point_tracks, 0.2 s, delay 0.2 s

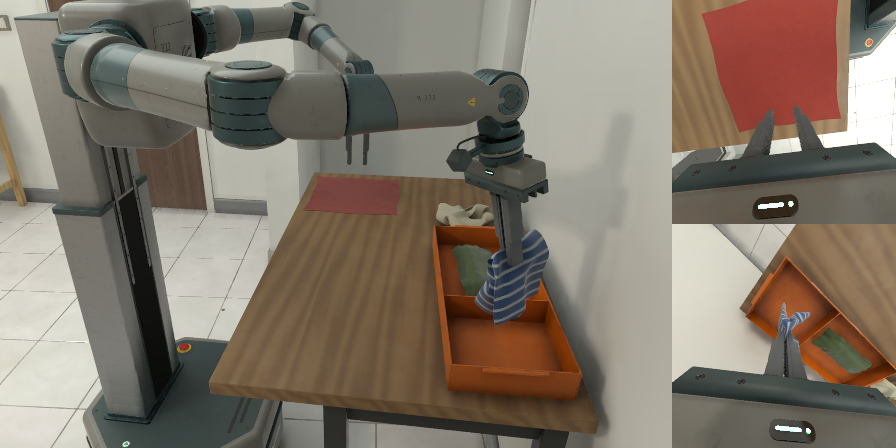R 282 49 835, 23 88 41, -42 -29 86, 3. L 65 -195 1595, 0 91 40, -99 -6 13, 36. Base. Camera 625, -1 -89 -45
0: (503.4, 185.3, 0.786)
1: (515.9, 256.1, 0.825)
2: (505.7, 251.2, 0.845)
10: (357.0, 120.3, 1.547)
11: (347.2, 158.9, 1.599)
12: (365.4, 159.7, 1.592)
base: (0.000, 0.000, 0.000)

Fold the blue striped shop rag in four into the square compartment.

0: (502.5, 184.1, 0.787)
1: (513.9, 255.1, 0.826)
2: (508.2, 249.5, 0.845)
10: (357.0, 120.4, 1.547)
11: (347.2, 158.9, 1.599)
12: (365.4, 159.7, 1.592)
